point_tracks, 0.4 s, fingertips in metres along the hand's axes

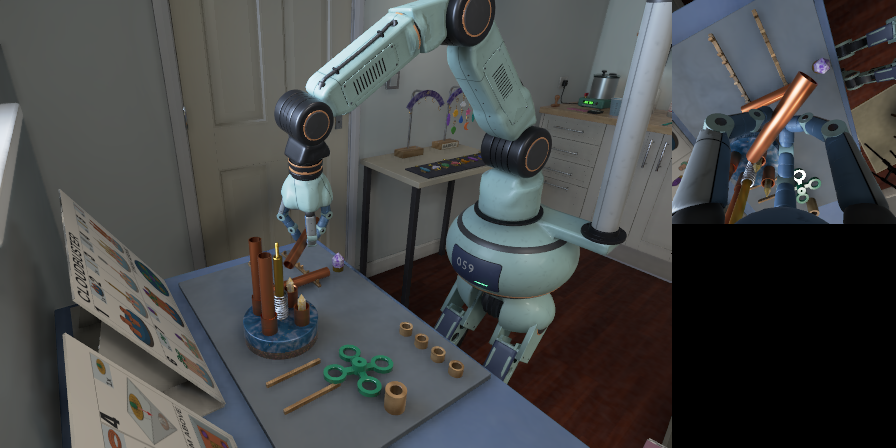R -54 27 814, -1 79 61, 94 22 -26, 11, tips 0 -23 146, 5 8 142, -6 7 142. Base. Camera 509, 1 -90 -43
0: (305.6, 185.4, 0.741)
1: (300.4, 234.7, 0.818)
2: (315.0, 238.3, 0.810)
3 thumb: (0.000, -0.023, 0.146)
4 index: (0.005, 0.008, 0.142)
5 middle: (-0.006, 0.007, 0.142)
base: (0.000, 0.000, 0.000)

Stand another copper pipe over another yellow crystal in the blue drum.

0: (334.7, 197.4, 0.672)
1: (304.7, 231.1, 0.762)
2: (314.8, 232.8, 0.769)
3 thumb: (0.000, 0.002, 0.133)
4 index: (-0.014, -0.008, 0.125)
5 middle: (0.013, -0.007, 0.126)
